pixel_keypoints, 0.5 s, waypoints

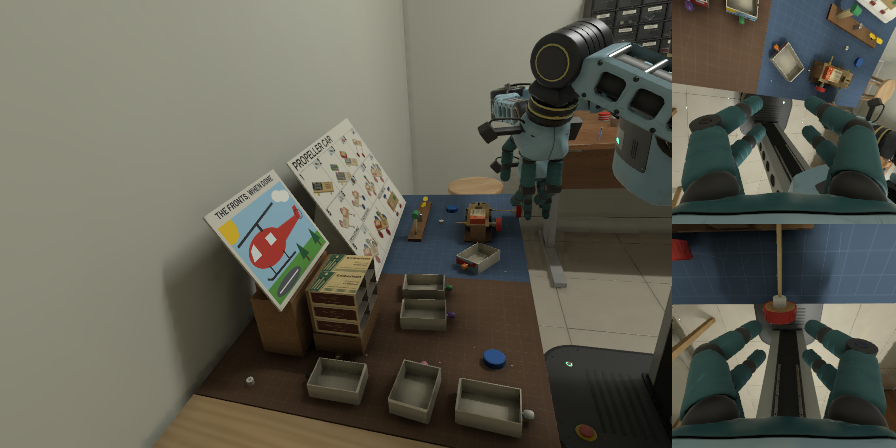R 472 -37 914, 21 91 36, 33 -41 85, 43, tips 19 -30 131, 19 29 131, -19 29 131, -19 -29 131. L 309 -64 639, 10 66 75, 1 -75 66, 42, tips 19 28 131, 19 -29 131, -19 -29 131, -19 29 131. Base. Camera 450, -14 -90 -41

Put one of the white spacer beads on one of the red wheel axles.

R695396520693475531690462522i500500500m500500500r500500500 L706349501677420503690461498t500500500i500500500m500500500r500501500 B500500500
